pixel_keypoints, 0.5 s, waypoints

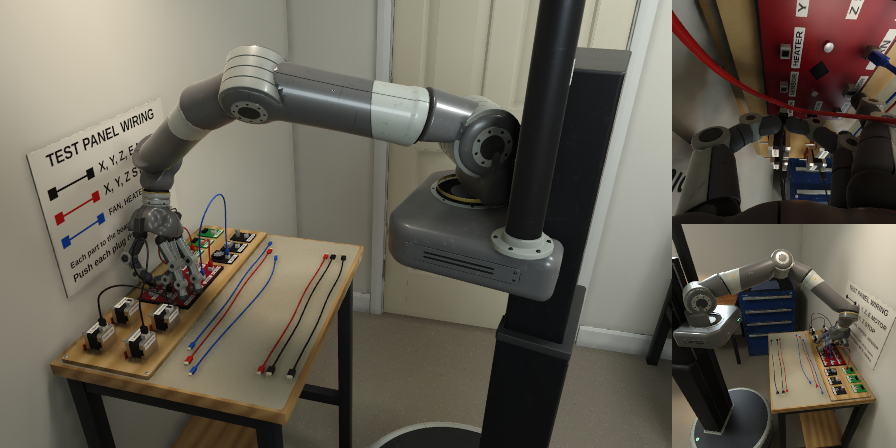R -408 130 1185, -8 99 13, 96 12 -25, 4, tips 0 -16 159, 30 95 176, 0 12 160, -30 95 176. Base. Camera 694, -1 -89 -45

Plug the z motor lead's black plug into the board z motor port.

R319498508311578489317579491t500512492i500499500m500480488r500499500 B500500500
